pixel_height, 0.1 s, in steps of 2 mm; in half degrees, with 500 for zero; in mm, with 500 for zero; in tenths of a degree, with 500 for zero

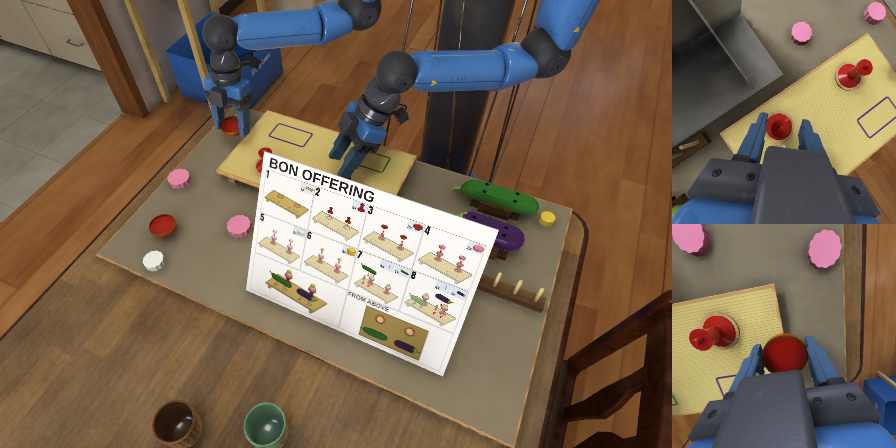R -273 764 870, -8 99 -15, -90 -1 43, 59. L -13 725 704, -48 86 -17, -33 0 94, 46. Base. Camera 1595, -3 80 60, 100 3 0

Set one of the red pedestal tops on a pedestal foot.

R242128424499500499492 L340162435 B500500500
